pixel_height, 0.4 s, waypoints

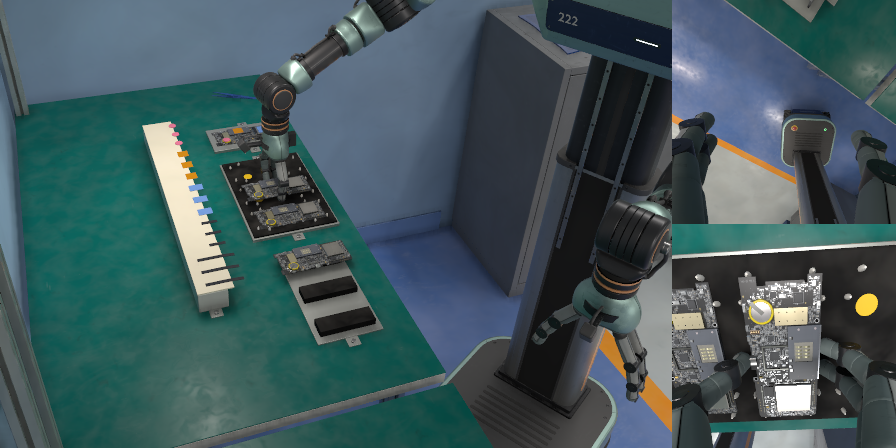R -99 980 1397, 0 100 0, -35 0 94, 63, tips 0 -41 145, 12 40 147, -12 40 147. L 392 802 727, 0 100 0, -77 0 64, 126, tips 0 75 145, 12 -74 147, -12 -74 147. Base. Camera 1004, 2 61 79, 100 -4 0

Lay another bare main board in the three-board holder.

R275185023500500500502t500498500i500502500m500502500 L586360202 B500500500
